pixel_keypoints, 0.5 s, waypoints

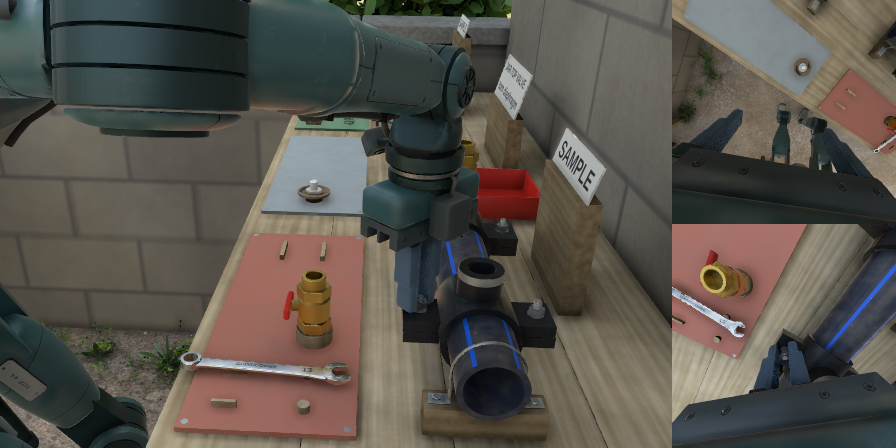R 79 68 631, 0 91 42, 76 -28 59, 14. L -124 -285 959, -1 91 42, 30 41 -86, 110. Base. Camera 413, 1 -91 -42

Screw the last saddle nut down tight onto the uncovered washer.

R591434504573601523594604486 L413112500 B500500500
